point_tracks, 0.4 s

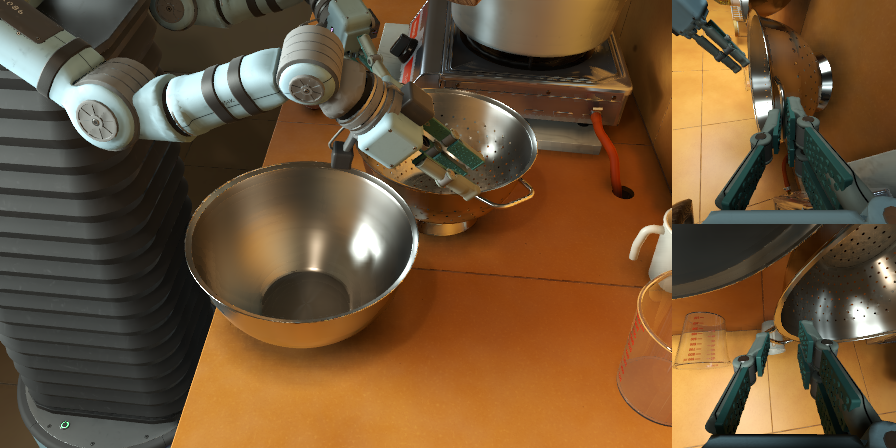R 148 -58 783, 75 43 50, 1 -76 65, 30. L 71 -205 983, 45 80 -39, -16 50 85, 5. Camera 638, 0 -74 -68
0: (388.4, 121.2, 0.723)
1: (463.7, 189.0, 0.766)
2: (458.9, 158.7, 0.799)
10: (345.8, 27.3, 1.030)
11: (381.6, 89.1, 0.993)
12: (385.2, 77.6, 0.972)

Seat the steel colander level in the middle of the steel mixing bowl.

0: (388.0, 137.4, 0.736)
1: (462.0, 202.6, 0.780)
2: (457.0, 172.4, 0.813)
10: (346.0, 27.6, 1.030)
11: (382.1, 88.3, 0.991)
12: (385.1, 79.1, 0.974)
